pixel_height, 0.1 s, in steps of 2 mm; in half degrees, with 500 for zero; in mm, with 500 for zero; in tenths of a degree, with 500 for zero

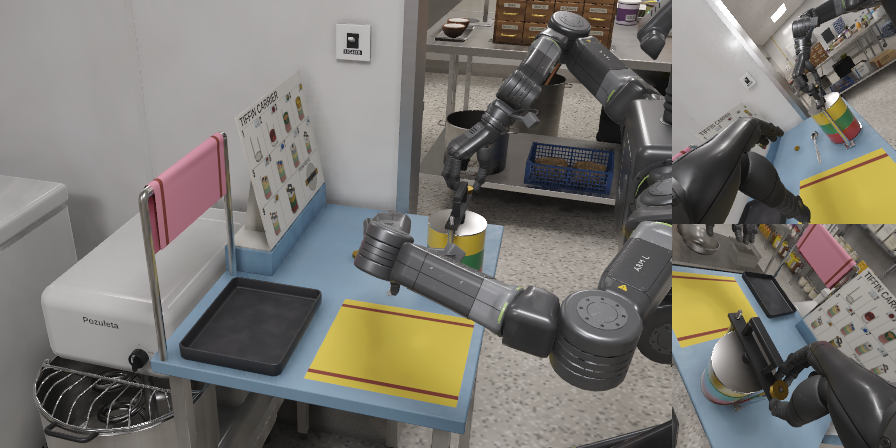R 276 623 1404, 0 100 0, -97 0 -23, 23, tips 15 25 125, 24 62 126, 7 63 126, -10 40 66, -21 39 59. L 105 614 1081, 6 86 50, -10 50 -86, 96, tips 15 12 123, 21 -106 124, 4 -106 125, -13 -107 122, -28 -104 102. Base. Camera 1642, 0 45 89, 100 0 0

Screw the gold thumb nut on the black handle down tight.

R465186510500500500483t501515497i499495498m499497498r500500498l500500498 L396257514 B500500500
